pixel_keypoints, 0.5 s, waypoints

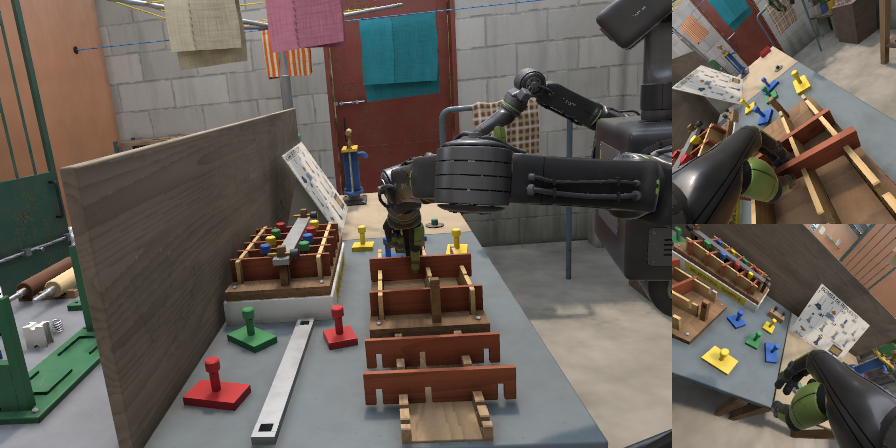R 407 -165 1450, 9 97 23, -96 3 27, 15, tips 15 32 124, 24 62 126, 6 62 126, -10 40 66, -22 39 60. L 163 82 1124, 13 96 27, -5 27 -96, 3, tips 15 -37 124, 24 -54 125, 6 -56 125, -10 -43 56, -22 -41 51. Base. Camera 436, -9 -97 -24

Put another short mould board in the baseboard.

R650338500659405499642407501t500500500i500500500r500500500l500500500 L573480502579565504578560498t502487496i498507497m500505497r500501500l501501501 B500500500
